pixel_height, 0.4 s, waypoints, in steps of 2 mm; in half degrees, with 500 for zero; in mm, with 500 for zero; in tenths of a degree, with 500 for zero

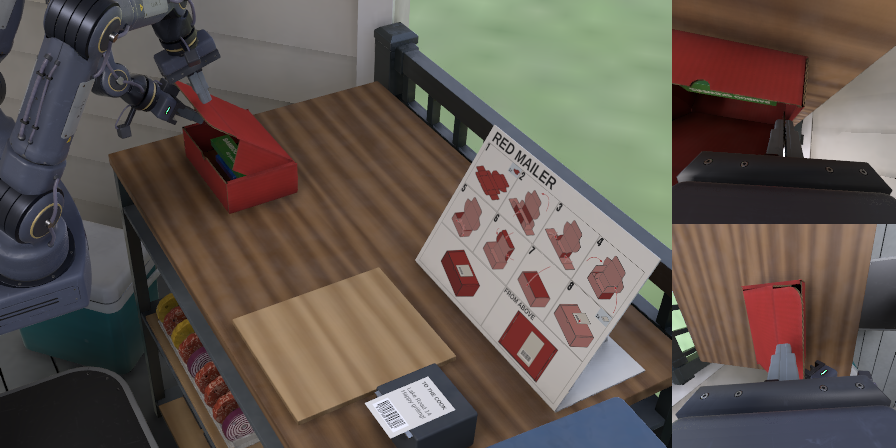R -253 959 1610, 24 96 13, -84 28 -47, 0. L -290 1081 1727, 69 62 38, -53 7 85, 2. Base. Camera 2043, 0 62 78, 100 -1 0

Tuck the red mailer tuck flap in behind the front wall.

L196116481500500499518 B500500500
